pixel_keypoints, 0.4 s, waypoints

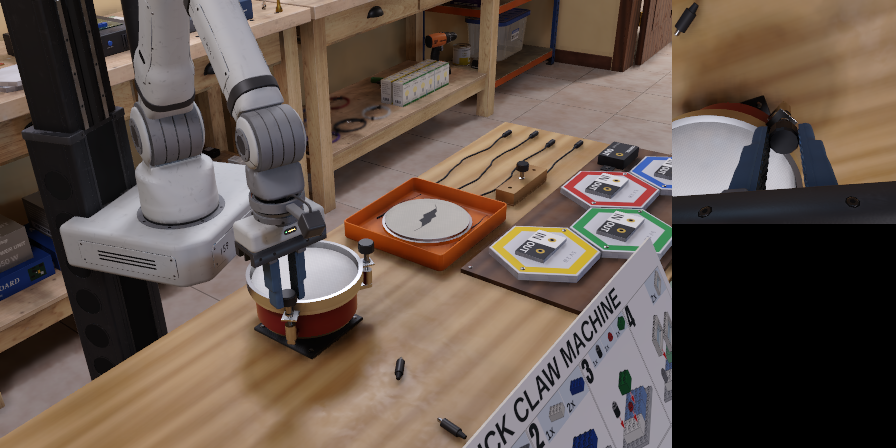R -66 93 977, 5 88 48, -80 33 -51, 24. Base. Camera 673, -5 -88 -48

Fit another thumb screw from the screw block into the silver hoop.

R442485501458604487444602514 B500500500
